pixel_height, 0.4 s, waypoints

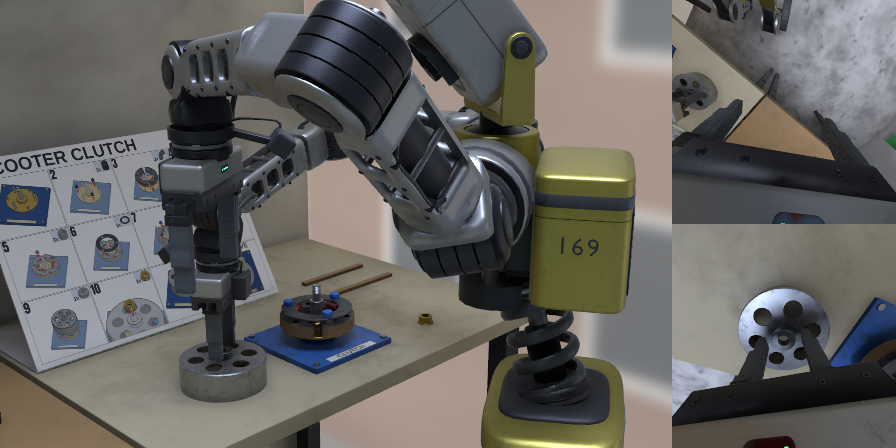R -176 556 1286, 0 100 0, 20 0 98, 46. L -142 322 964, 0 100 0, -27 0 -96, 110. Base. Camera 618, 0 28 96, 100 1 0

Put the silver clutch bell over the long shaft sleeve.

R221346058500500500500 L207262297 B500500500
